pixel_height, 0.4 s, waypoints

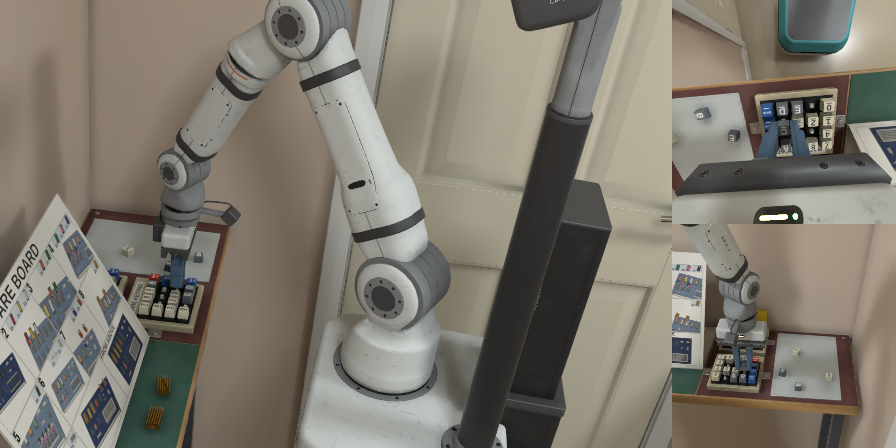R -161 923 1323, 0 100 0, -2 0 -100, 17. Base. Camera 977, 7 51 86, 99 -13 0

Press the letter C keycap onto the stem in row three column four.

R177279045500500500483 B500500500
